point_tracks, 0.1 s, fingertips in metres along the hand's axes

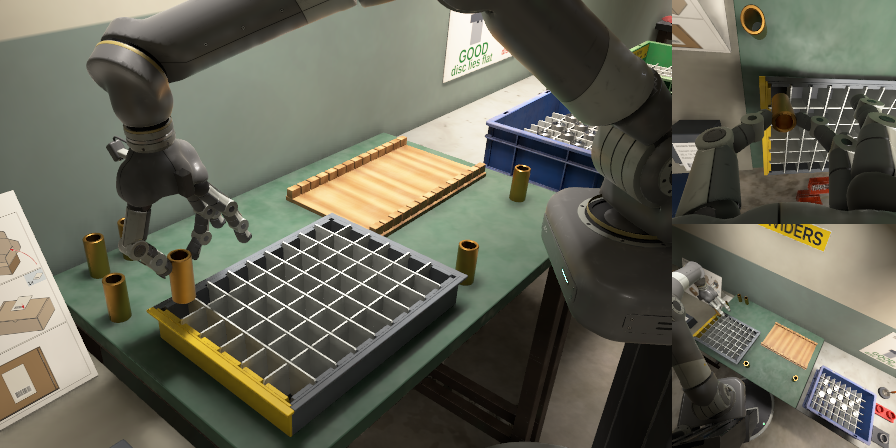R -222 42 903, 4 82 56, 67 -44 60, 27, tips 0 -27 175, 30 95 176, 0 24 178, -30 95 176. Base. Camera 1501, 2 -86 -51
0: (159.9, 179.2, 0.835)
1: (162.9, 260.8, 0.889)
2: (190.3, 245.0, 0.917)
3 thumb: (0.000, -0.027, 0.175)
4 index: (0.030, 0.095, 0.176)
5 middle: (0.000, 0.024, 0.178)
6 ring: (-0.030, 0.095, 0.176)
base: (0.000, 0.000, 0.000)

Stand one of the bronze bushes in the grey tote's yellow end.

0: (162.9, 191.4, 0.845)
1: (169.2, 269.0, 0.903)
2: (188.0, 258.0, 0.922)
3 thumb: (0.000, -0.003, 0.166)
5 middle: (0.000, -0.011, 0.161)
